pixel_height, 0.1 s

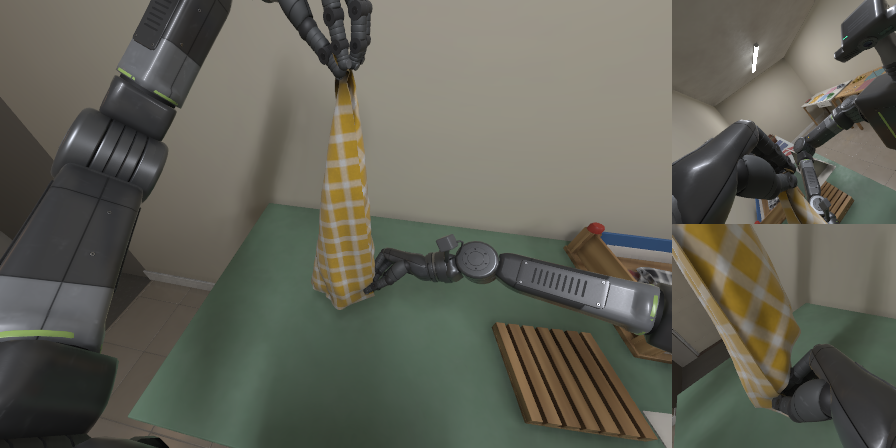R 68 464 312, -74 57 -36, -40 5 91, 0, tips 15 39 126, 23 49 125, 4 48 126, -13 47 122, -28 49 109. L 9 47 330, 46 82 -35, -65 57 49, 0, tips 15 -36 126, 21 -49 125, 4 -49 127, -13 -47 122, -28 -49 109. Base. Head 12 42. Camera 632, 0 67 74, 100 0 0

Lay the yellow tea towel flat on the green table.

R372284175501501499501t502519494i498491496m500495497r500500500l500500500 L333060582500497499500t502476492i499511496m501508496r500500500l500500500 B500500500
